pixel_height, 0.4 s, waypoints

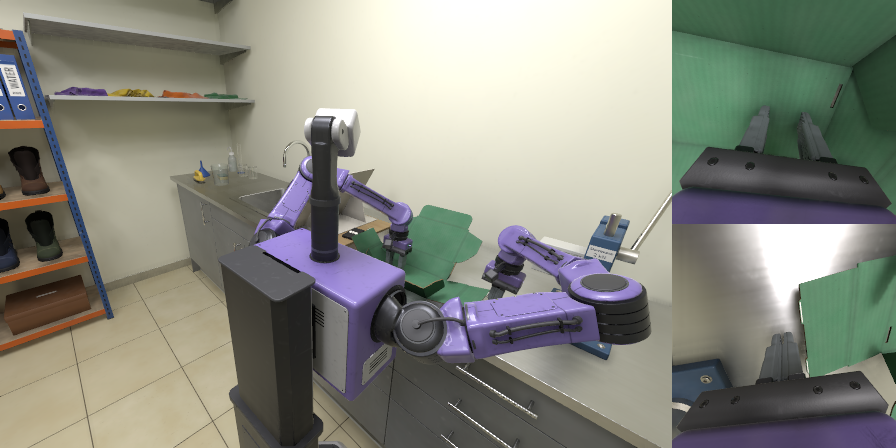R 476 545 739, -8 99 7, -73 -10 68, 3. L 230 564 975, 0 100 0, -73 0 69, 40. Base. Camera 579, 1 37 93, 100 -2 0

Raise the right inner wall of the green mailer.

R489307015502500503503 L394267011500500500501 B500500500
